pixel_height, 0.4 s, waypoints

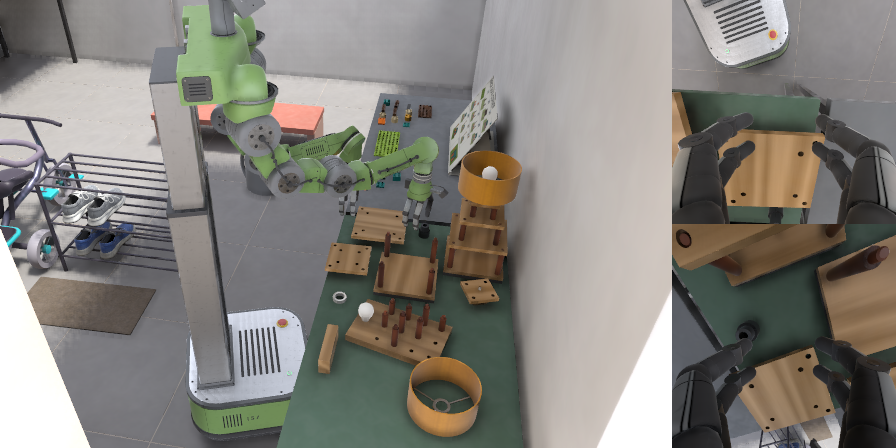R 277 1117 1559, -1 100 -1, -51 -1 -86, 70, tips 18 -43 147, 18 43 146, -18 43 147, -18 -42 146. L 57 1138 1663, 0 100 1, 15 -1 99, 69, tips 18 43 147, 18 -43 147, -18 -43 147, -18 43 147. Base. Camera 1228, 1 59 81, 100 -1 0

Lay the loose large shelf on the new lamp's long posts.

R415216082501460499501t500499499i500500500m500500500r500500500 L345209082499504501501t500500500i500500499m500500499r500500499 B500500501
